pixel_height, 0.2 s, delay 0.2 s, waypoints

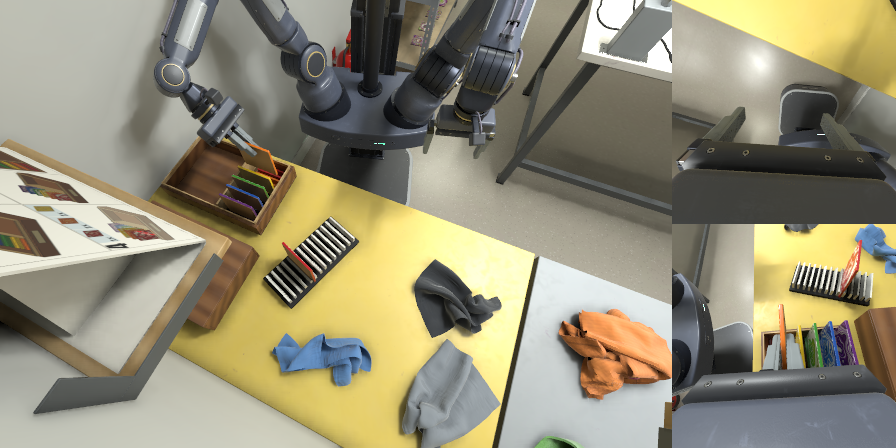R -236 634 502, 62 73 -29, -43 0 -90, 7. L 254 629 480, 0 100 0, -99 0 16, 110. Base. Camera 801, -4 91 42, 100 4 0

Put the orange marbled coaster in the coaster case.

R253152155500500500498 L450149172500500500500 B500500500
